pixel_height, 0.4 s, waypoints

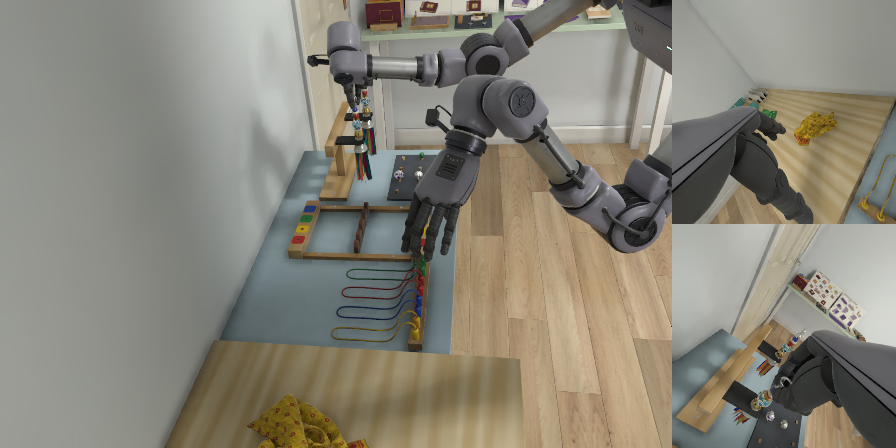R -32 661 1465, 0 100 0, 20 0 98, 4, tips 15 36 124, 21 55 125, 5 56 124, -12 43 56, -28 40 51. L 87 605 809, -9 100 -1, 61 7 79, 96, tips 15 12 123, 26 -105 124, 5 -106 125, -16 -106 122, -40 -102 103. Base. Camera 934, -7 58 81, 99 11 0

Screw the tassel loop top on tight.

R352101273499499500501t500499500i500501501m500502500r500500500l500499501 L430229330 B500500500
